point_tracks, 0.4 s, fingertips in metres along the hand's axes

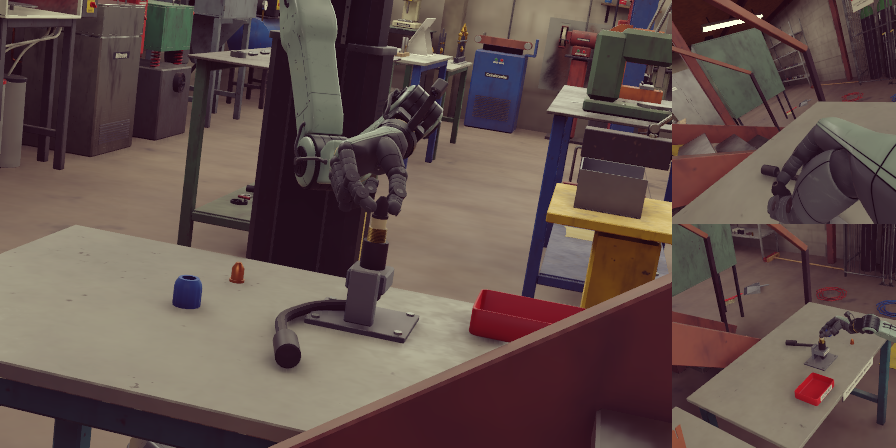R 61 -28 1518, 20 72 -66, -94 -5 -34, 6, tips 20 38 149, 21 73 150, 8 53 90, -14 48 79. Camera 458, 13 -97 -21
0: (360.0, 143.9, 1.598)
1: (387.4, 203.0, 1.523)
2: (370.1, 201.9, 1.514)
3 thumb: (0.020, 0.038, 0.149)
4 index: (0.021, 0.073, 0.150)
5 middle: (0.008, 0.053, 0.090)
6 ring: (-0.014, 0.048, 0.079)

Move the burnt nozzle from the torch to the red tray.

0: (361.5, 133.8, 1.594)
1: (387.1, 192.4, 1.518)
2: (373.7, 191.5, 1.511)
3 thumb: (0.021, 0.053, 0.144)
4 index: (0.023, 0.059, 0.146)
5 middle: (0.008, 0.052, 0.083)
6 ring: (-0.014, 0.049, 0.073)
